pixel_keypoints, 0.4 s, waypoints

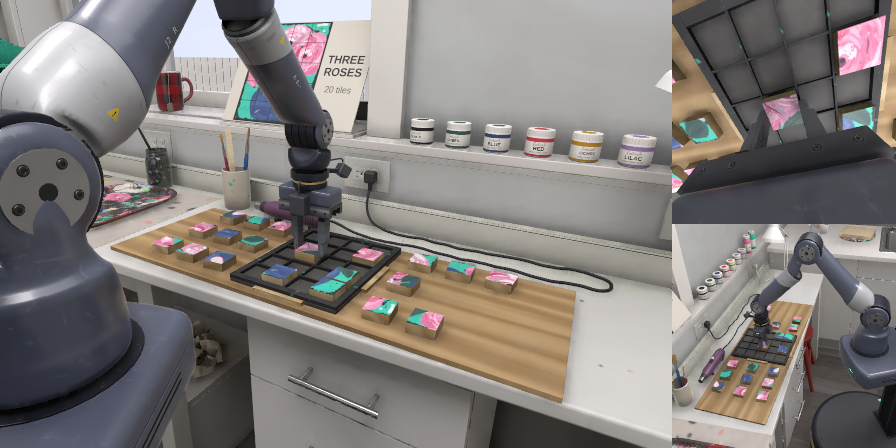R -49 44 837, -1 93 36, 87 19 -46, 44. Base. Camera 381, 1 -94 -35

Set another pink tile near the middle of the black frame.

R473449504462534500486543506 B500500500
